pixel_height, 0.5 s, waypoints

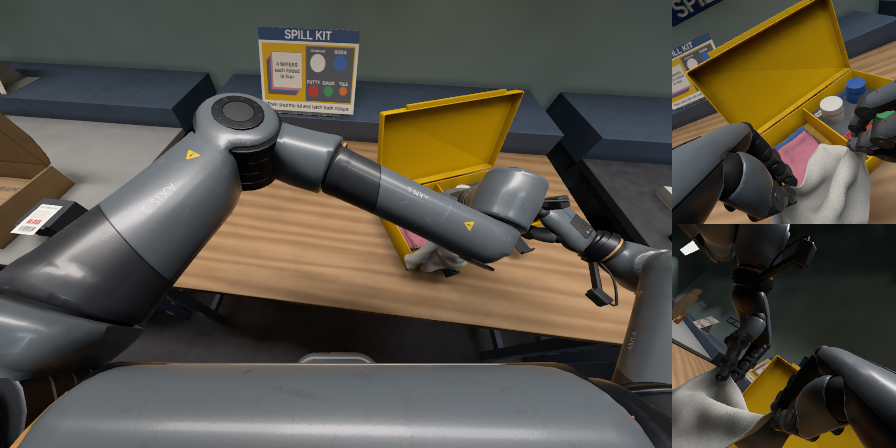R 378 410 296, -49 68 55, -45 -74 51, 0, tips 16 37 125, 24 51 125, 6 50 126, -14 43 56. L 275 424 292, 21 97 -7, 11 -10 -99, 0, tips 16 -39 124, 24 -53 126, 6 -53 123, -14 -43 56. Base. Head 0 55. Camera 656, 0 82 57, 100 0 0

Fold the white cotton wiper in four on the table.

R502219246t503524491i499492496m500489494r500500500 L455224232500500500500t501493497i500503498m500498500r500501503 B500500500
